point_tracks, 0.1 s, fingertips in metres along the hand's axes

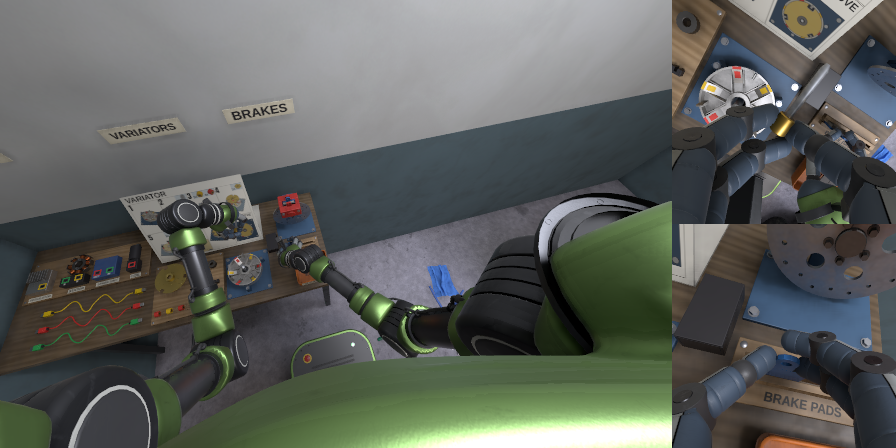R -190 78 966, -20 -32 93, 83 -55 -1, 7, tips 0 -14 144, 12 7 145, -12 15 147. L -335 24 805, -4 38 93, 72 -63 28, 0, tips 0 9 145, 12 -12 148, -12 -1 144. Base. Camera 951, 0 -50 -87
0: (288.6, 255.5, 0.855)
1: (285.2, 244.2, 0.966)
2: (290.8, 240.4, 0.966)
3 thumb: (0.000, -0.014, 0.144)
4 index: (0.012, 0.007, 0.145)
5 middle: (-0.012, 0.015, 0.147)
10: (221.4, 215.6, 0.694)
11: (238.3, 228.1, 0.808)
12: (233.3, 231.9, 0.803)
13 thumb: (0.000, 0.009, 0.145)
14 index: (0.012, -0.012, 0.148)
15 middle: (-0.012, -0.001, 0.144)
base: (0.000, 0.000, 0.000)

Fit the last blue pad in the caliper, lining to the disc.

0: (286.9, 250.7, 0.822)
1: (284.3, 239.0, 0.933)
2: (288.5, 236.2, 0.932)
3 thumb: (0.000, -0.008, 0.142)
4 index: (0.012, 0.006, 0.145)
5 middle: (-0.012, 0.007, 0.144)
10: (221.5, 215.6, 0.694)
11: (238.3, 228.1, 0.808)
12: (233.3, 231.9, 0.802)
13 thumb: (0.000, 0.000, 0.142)
14 index: (0.012, 0.004, 0.140)
15 middle: (-0.012, 0.001, 0.143)
